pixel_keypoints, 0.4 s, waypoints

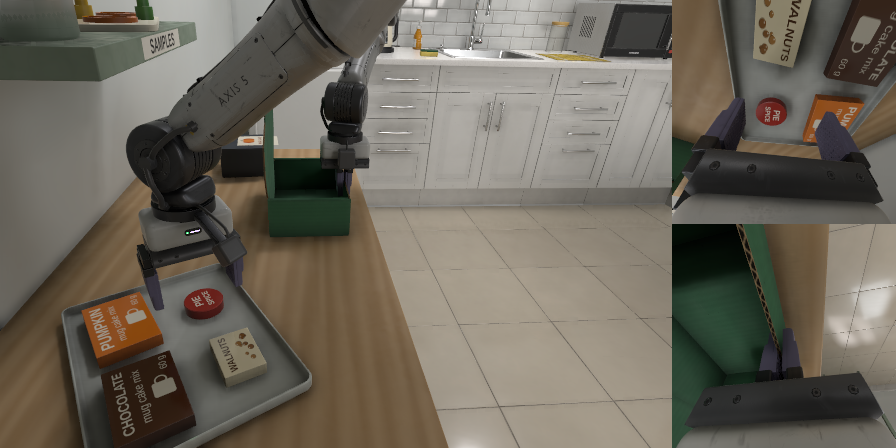R 15 -77 893, -3 88 47, 100 -2 9, 3. L -177 74 541, -3 88 47, -85 22 -47, 87. Base. Camera 402, 3 -88 -47

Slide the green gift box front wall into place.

R508359499492444498520444501 L347456500 B500500500
